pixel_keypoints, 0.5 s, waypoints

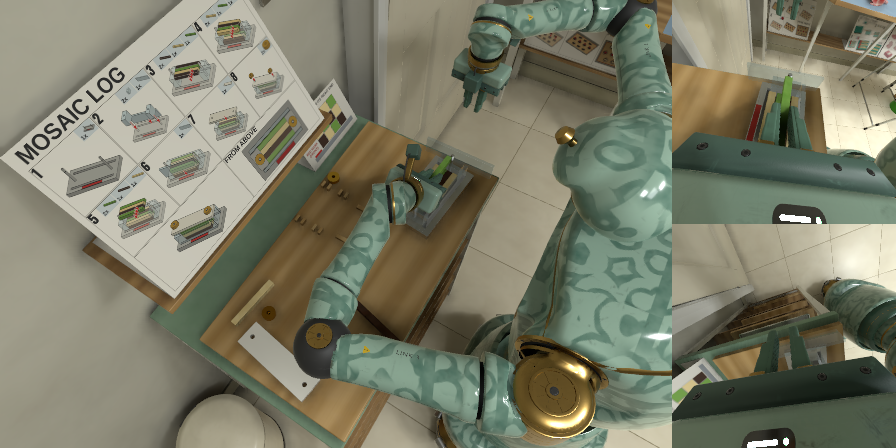R 314 -275 1079, 8 48 88, 79 51 -35, 16. L 210 -102 1021, 55 -32 77, 79 50 -35, 12. Base. Camera 972, -7 -49 -87

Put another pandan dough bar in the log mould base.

R645259500 L572458512601439512590431509 B500500500
